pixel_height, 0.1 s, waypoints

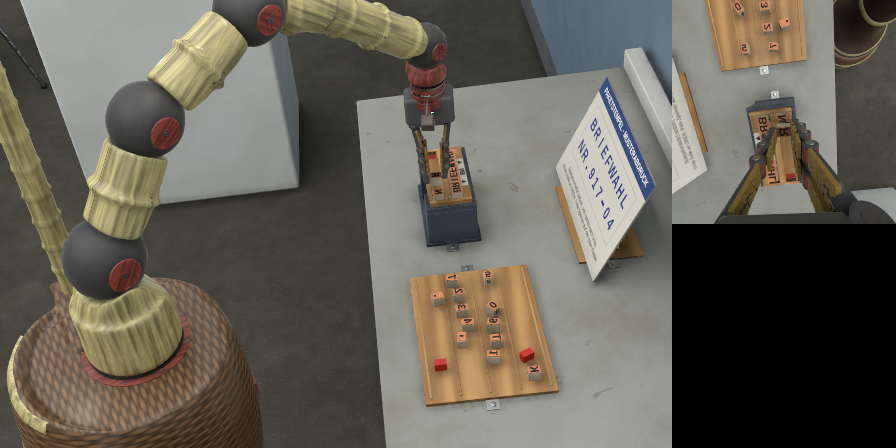R 37 1227 1588, 1 100 -1, -100 1 5, 21. Camera 1385, -8 64 76, 99 13 0

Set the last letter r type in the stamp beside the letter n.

R434168152501491500493
